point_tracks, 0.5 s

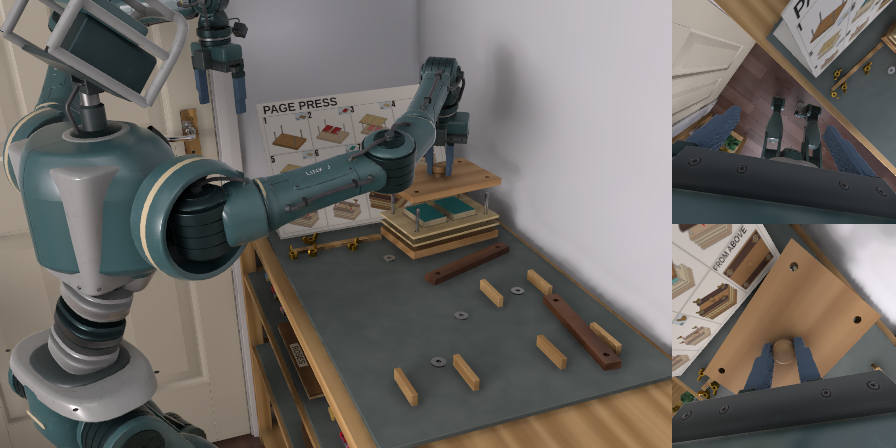R 213 -115 1476, 7 81 59, 97 9 -24, 27. L -235 -250 1480, 4 90 43, 72 27 -63, 110. Base. Camera 708, -4 -90 -43
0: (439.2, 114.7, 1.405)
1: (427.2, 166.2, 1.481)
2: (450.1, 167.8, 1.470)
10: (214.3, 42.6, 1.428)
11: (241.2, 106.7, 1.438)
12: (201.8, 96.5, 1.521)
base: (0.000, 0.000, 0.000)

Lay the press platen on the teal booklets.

0: (439.9, 118.5, 1.419)
1: (430.1, 169.3, 1.495)
2: (448.0, 170.6, 1.486)
10: (214.2, 42.5, 1.428)
11: (241.1, 106.6, 1.438)
12: (201.6, 96.5, 1.520)
